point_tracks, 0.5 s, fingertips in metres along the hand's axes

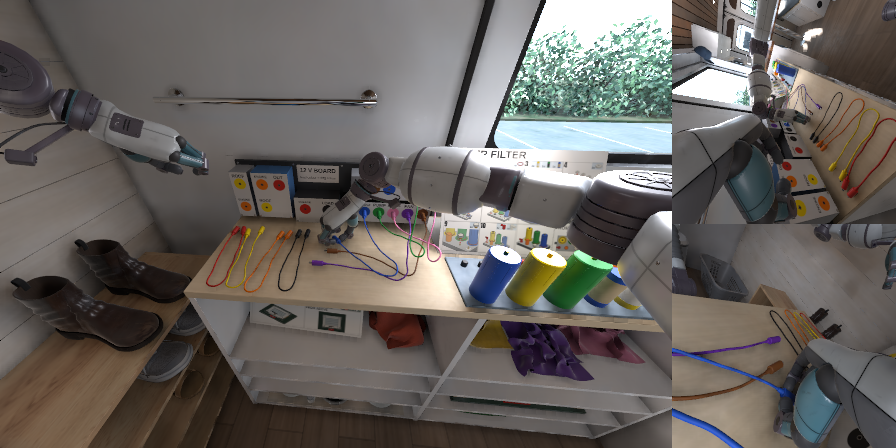R 1 56 706, -7 71 70, -92 23 -33, 1, tips 24 43 132, 27 73 134, 9 54 80. L -336 -122 518, 5 24 97, -100 -4 7, 13, tips 24 -34 133, 26 -82 135, 9 -54 93. Base. Head 0 35. Camera 455, 0 -81 -58
0: (338.3, 212.4, 0.623)
1: (338.4, 239.9, 0.710)
2: (332.4, 241.6, 0.703)
3 thumb: (0.024, 0.043, 0.132)
4 index: (0.027, 0.073, 0.134)
5 middle: (0.009, 0.054, 0.080)
10: (144.3, 138.9, 0.402)
11: (183.0, 170.1, 0.520)
12: (196.8, 170.5, 0.517)
13 thumb: (0.024, -0.034, 0.133)
14 index: (0.026, -0.082, 0.135)
15 middle: (0.009, -0.054, 0.093)
base: (0.000, 0.000, 0.000)
head: (-0.002, 0.619)

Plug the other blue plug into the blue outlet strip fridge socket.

0: (337.0, 212.9, 0.622)
1: (339.6, 240.7, 0.708)
2: (333.2, 240.9, 0.707)
3 thumb: (0.025, 0.047, 0.131)
4 index: (0.028, 0.069, 0.133)
5 middle: (0.009, 0.056, 0.079)
10: (144.3, 138.9, 0.402)
11: (183.0, 170.1, 0.519)
12: (196.8, 170.5, 0.517)
14 index: (0.025, -0.083, 0.135)
15 middle: (0.009, -0.055, 0.093)
